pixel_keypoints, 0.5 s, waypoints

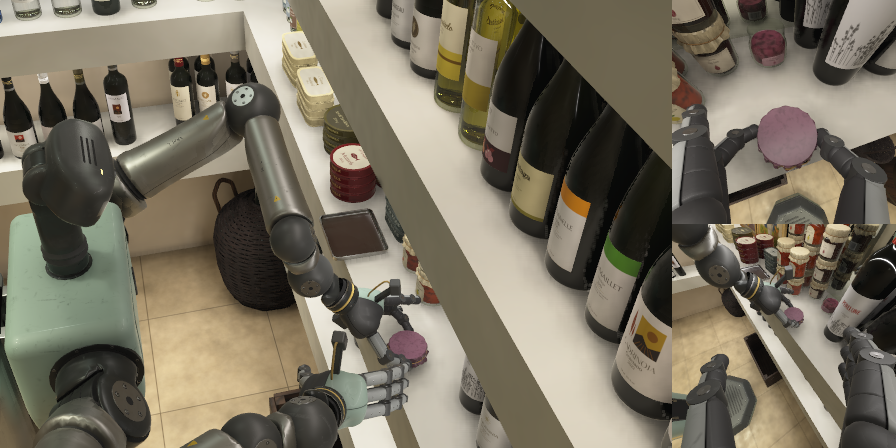R 24 226 1196, 26 -8 96, 96 8 -25, 126, tips 0 -75 145, 23 74 147, 0 74 147, -23 74 147. L 124 213 1460, 71 55 43, -10 69 -71, 61, tips 0 44 145, 23 -89 140, 0 -35 146, -23 -89 140. Camera 1148, 2 -76 -65

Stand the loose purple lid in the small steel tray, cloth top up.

R494762500468718500564737500 L505556532551622540550582532t500485498i500501501m500519496r500501501
